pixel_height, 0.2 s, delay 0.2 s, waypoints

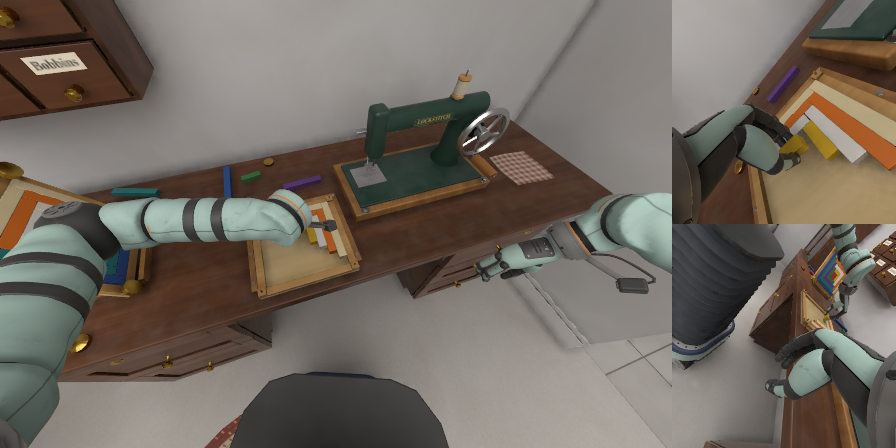R 319 437 175, 0 100 0, -100 0 5, 26, tips 13 20 104, 20 59 105, 6 59 105. L -103 462 308, 0 100 0, 28 0 -96, 15, tips 12 -24 104, 19 -52 105, 5 -52 105. Base. Head 3 41. Camera 513, -1 82 57, 100 1 0

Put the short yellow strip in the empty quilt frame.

R495274076500500500499t499500500i500499500m500499500 L296229048500500500486t502486496i500507498m500507497 B500500500
